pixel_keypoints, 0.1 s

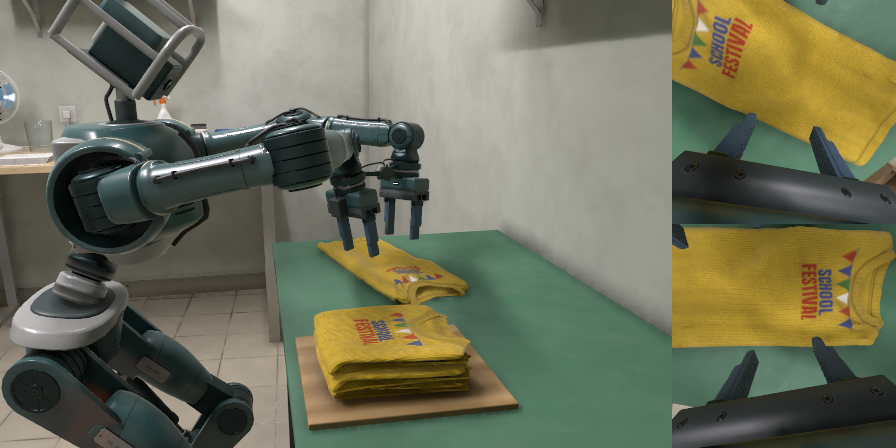R 50 47 1115, 19 94 28, 59 12 -80, 70. L 146 17 1225, -4 99 13, -59 -12 80, 70. Base. Camera 1200, -2 -97 -26

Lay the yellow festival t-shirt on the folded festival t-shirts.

R514450510511528512536540510 L573434492556510496581520493 B500500500
